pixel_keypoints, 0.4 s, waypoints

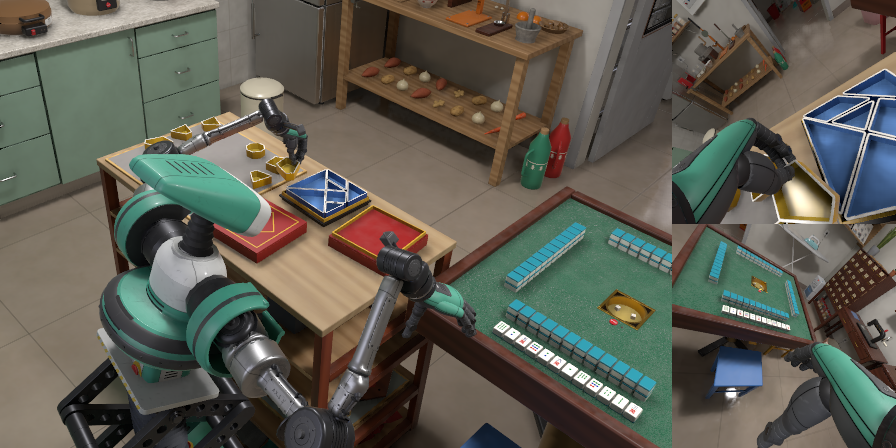R 195 203 1340, -6 80 59, 96 -12 25, 96, tips 15 -12 123, 21 106 124, 4 106 125, -13 107 122, -28 104 102. L -126 -198 2131, -7 82 58, -61 42 -67, 0, tips 15 -40 124, 24 -53 125, 5 -53 125, -10 -41 57, -22 -41 51. Base. Camera 1194, 6 -81 -58

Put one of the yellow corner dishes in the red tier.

R607584500 L488367478484421478488418478t501484494i498507497m500507497r500499499l500500500 B500500500
